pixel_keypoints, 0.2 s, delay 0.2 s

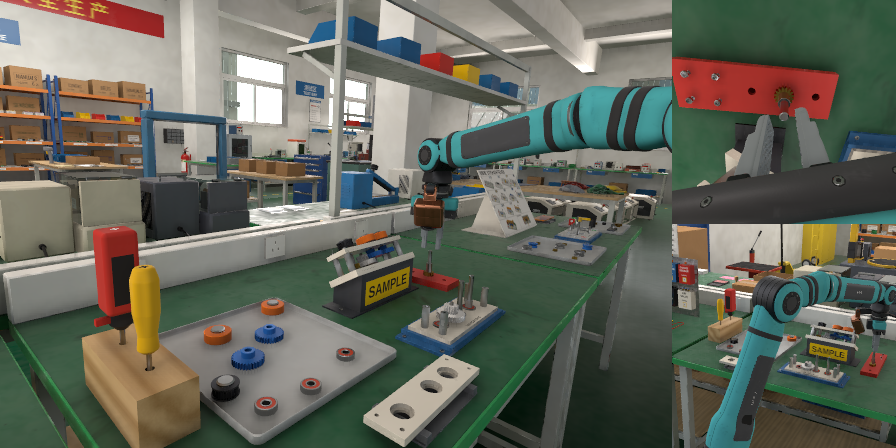R 245 51 1031, -4 98 19, 93 11 -36, 24. Camera 340, 4 -98 -19

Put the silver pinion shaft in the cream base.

R596475505
